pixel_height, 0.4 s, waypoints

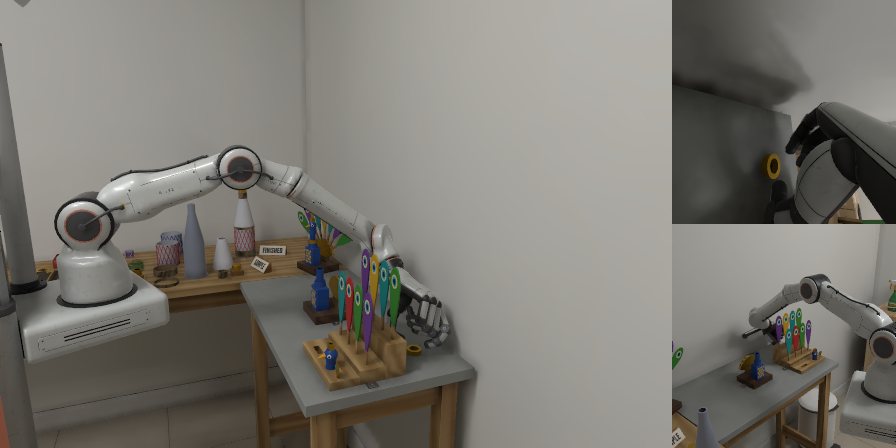R 192 557 1052, -19 86 -47, 91 -2 -41, 28, tips 23 32 155, 23 101 156, 9 62 105, -14 57 94, -30 55 85. Base. Camera 578, 0 23 97, 100 0 0

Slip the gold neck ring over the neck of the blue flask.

R412354000t500500500i500499500m500500499r500500500l500500500 B500500500
